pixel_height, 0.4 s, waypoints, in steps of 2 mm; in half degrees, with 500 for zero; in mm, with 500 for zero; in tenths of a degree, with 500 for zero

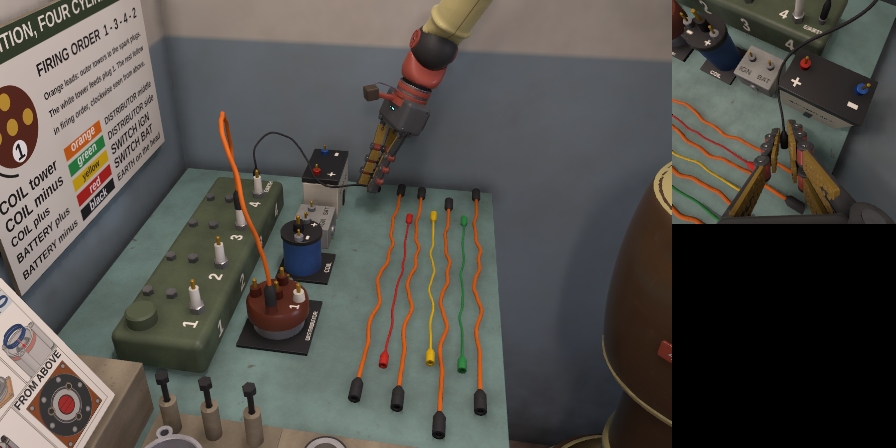R 69 600 1054, -38 92 -13, -34 -1 94, 12. Base. Camera 1471, 0 55 83, 100 0 0

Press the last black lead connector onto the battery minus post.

R355156460489527547496 B500500500
